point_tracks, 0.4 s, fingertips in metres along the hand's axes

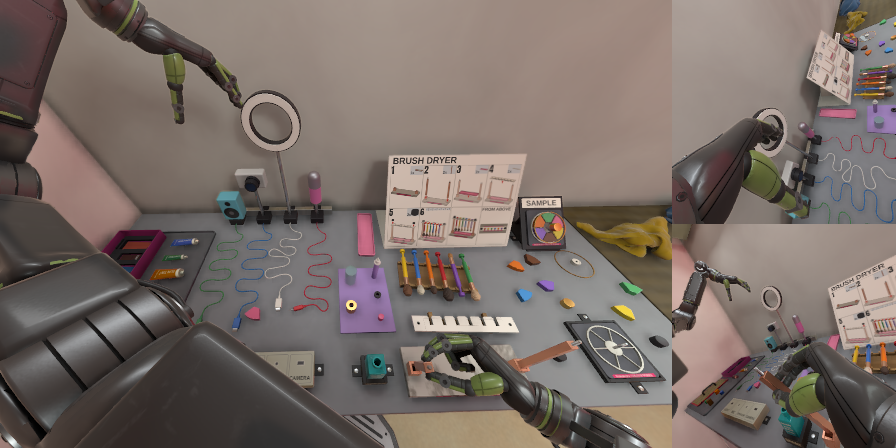R 164 243 384, -94 23 25, -8 -87 50, 8, tips 15 35 124, 23 58 125, 6 58 125, -10 40 63, -21 38 54. L -248 -227 442, 0 69 73, -72 50 -47, 96, tips 15 12 123, 21 -106 124, 4 -106 125, -13 -107 122, -28 -104 102. Base. Head 29 46. Camera 638, 0 -69 -72
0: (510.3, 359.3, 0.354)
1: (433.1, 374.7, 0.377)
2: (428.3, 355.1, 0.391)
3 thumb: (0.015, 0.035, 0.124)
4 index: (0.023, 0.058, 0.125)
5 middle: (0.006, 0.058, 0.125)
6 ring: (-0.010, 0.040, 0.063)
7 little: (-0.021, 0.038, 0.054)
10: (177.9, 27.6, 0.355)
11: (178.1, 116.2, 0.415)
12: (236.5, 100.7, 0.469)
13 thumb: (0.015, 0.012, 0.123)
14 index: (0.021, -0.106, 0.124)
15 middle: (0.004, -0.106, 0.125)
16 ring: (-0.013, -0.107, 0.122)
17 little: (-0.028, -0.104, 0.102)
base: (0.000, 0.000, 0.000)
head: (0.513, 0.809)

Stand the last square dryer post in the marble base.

0: (507.8, 362.0, 0.355)
1: (430.3, 374.3, 0.380)
2: (427.0, 360.5, 0.390)
3 thumb: (0.017, 0.058, 0.115)
4 index: (0.022, 0.047, 0.121)
5 middle: (0.005, 0.047, 0.120)
7 little: (-0.020, 0.038, 0.054)
10: (178.0, 27.5, 0.355)
11: (178.2, 116.1, 0.415)
12: (236.6, 100.7, 0.469)
